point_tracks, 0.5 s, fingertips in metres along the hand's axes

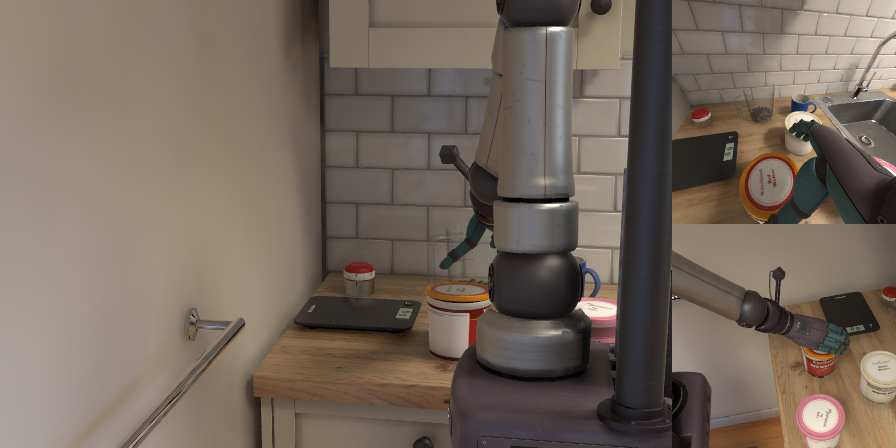R 223 55 1800, -38 74 56, 68 -19 71, 96, tips 15 -25 115, 21 120 115, 4 121 116, -13 122 113, -28 115 94. Camera 642, -1 -97 -23
0: (503.1, 202.4, 1.733)
1: (448.1, 263.8, 1.759)
2: (489.3, 249.2, 1.841)
3 thumb: (0.015, -0.025, 0.115)
4 index: (0.021, 0.120, 0.115)
5 middle: (0.004, 0.121, 0.116)
6 ring: (-0.013, 0.122, 0.113)
7 little: (-0.028, 0.115, 0.094)

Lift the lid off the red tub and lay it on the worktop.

0: (488.4, 229.6, 1.764)
1: (434.7, 289.6, 1.790)
2: (475.7, 274.2, 1.872)
3 thumb: (0.015, -0.027, 0.114)
4 index: (0.021, 0.121, 0.115)
5 middle: (0.004, 0.121, 0.117)
6 ring: (-0.013, 0.121, 0.112)
7 little: (-0.028, 0.117, 0.092)
